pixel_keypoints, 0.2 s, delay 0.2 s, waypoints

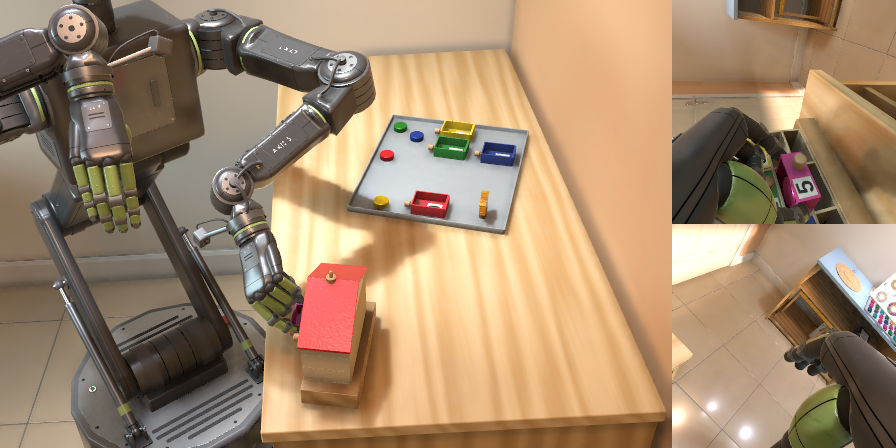R -286 -38 1122, 4 79 61, 28 58 -77, 96, tips 15 -12 123, 21 106 124, 4 106 125, -13 107 122, -28 104 102. L -64 143 1313, 68 65 34, 18 -60 78, 29, tips 14 -17 124, 15 -77 125, 7 -45 63, -10 -43 56, -22 -42 51. Base. Camera 1000, -4 -79 -61

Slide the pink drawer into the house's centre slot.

R273344500288423500295493500 L405562500463614503455651497t500507500i500494500m500500502r501501501l500501502 B500500500
